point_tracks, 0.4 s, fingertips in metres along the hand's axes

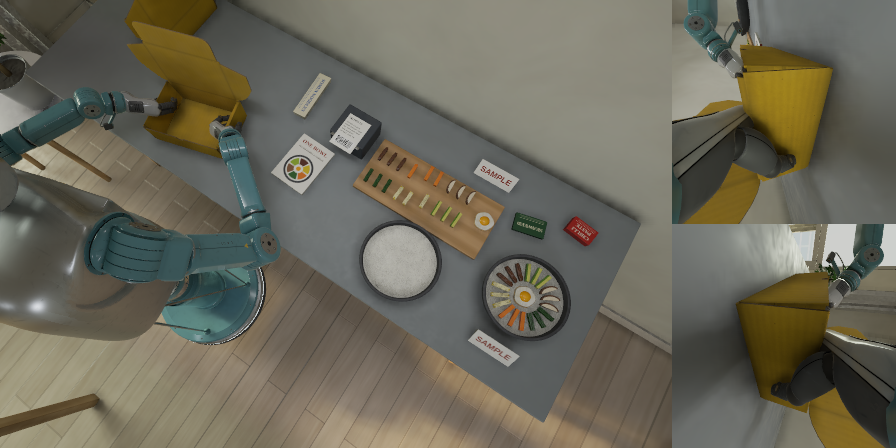R -326 -320 1170, 27 -52 81, -94 -32 11, 5, tips 12 33 124, 20 53 123, 1 52 126. L -559 -403 1199, 27 -51 82, -95 -29 13, 17, tips 14 -40 123, 21 -74 125, 4 -69 124. Base. Camera 1066, -5 -26 -96
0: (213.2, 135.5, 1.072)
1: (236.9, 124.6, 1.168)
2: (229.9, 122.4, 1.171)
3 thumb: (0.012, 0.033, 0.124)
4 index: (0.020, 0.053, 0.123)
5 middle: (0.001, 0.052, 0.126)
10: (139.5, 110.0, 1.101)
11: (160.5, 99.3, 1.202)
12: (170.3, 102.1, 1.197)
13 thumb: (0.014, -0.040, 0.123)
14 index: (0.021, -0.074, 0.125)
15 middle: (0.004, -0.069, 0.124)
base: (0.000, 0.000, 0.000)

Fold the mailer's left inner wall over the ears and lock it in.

0: (214.5, 135.2, 1.070)
1: (237.3, 123.2, 1.165)
2: (230.4, 121.0, 1.167)
3 thumb: (0.012, 0.032, 0.124)
4 index: (0.020, 0.053, 0.122)
10: (142.5, 114.3, 1.115)
11: (164.9, 102.7, 1.213)
12: (170.9, 104.5, 1.210)
13 thumb: (0.016, -0.050, 0.119)
14 index: (0.021, -0.075, 0.126)
15 middle: (0.005, -0.069, 0.124)
